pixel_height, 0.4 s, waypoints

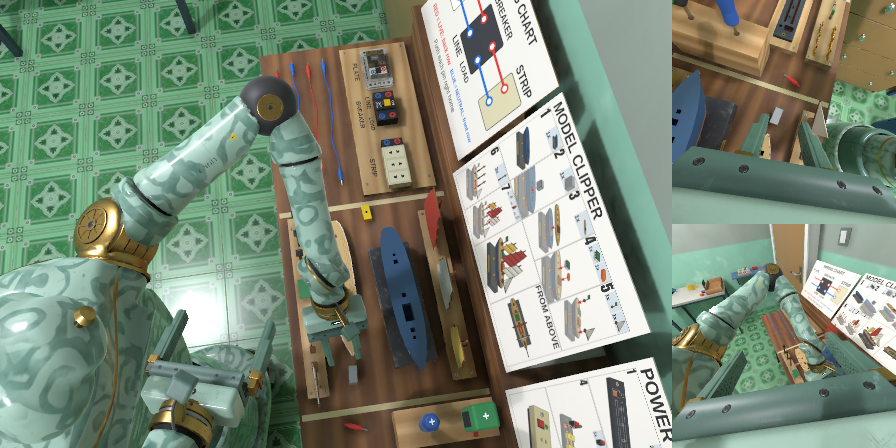R -167 733 149, 19 40 90, 98 -12 -15, 110. L -20 1112 171, 15 82 -56, -97 1 -24, 42. Base. Camera 1225, -3 93 37, 100 3 0

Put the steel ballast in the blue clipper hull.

R223325492500500500500 L346369087509517505500
